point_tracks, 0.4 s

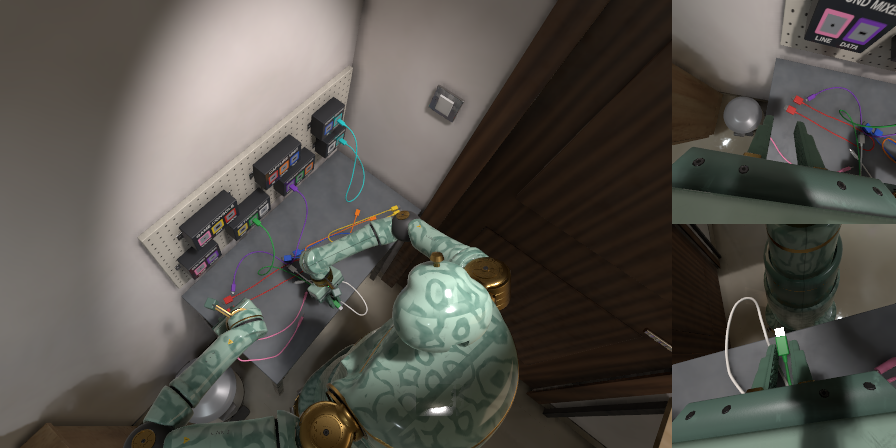R -5 259 1319, 28 71 65, -67 63 -40, 17. L -297 251 1090, -46 8 89, 66 -64 40, 30. Base. Camera 2103, 11 -45 -89
0: (322.8, 278.4, 1.241)
1: (337.3, 296.8, 1.327)
2: (329.8, 304.7, 1.312)
10: (237.6, 320.4, 0.984)
11: (233.9, 307.8, 1.100)
12: (220.1, 321.1, 1.080)
base: (0.000, 0.000, 0.000)

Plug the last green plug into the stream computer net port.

0: (323.7, 275.6, 1.227)
1: (336.2, 296.6, 1.308)
2: (332.0, 300.8, 1.300)
10: (237.5, 320.2, 0.984)
11: (233.9, 307.6, 1.100)
12: (220.0, 320.9, 1.080)
